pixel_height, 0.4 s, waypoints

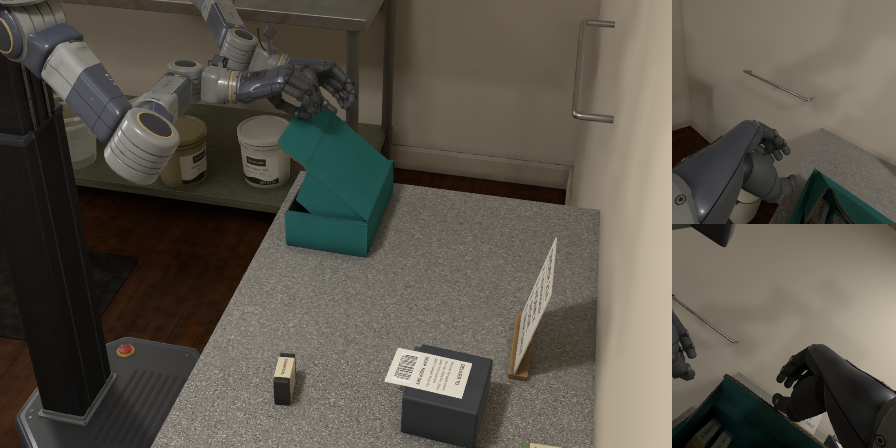R -47 809 1549, 74 67 -5, 67 -74 -5, 15, tips 15 32 124, 21 62 125, 4 62 125, -13 63 121, -27 64 110. L 9 872 1690, 55 55 -62, -80 13 -59, 30, tips 15 -24 125, 22 -69 125, 4 -69 125, -13 -70 122, -28 -72 109. Base. Camera 1031, 0 57 82, 100 0 0

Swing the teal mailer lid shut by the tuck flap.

R294129173500502500501t500499500i500500500m500501500l500500500 L373110159515529504500i500500500m500500500r500500500l500500500 B500500500
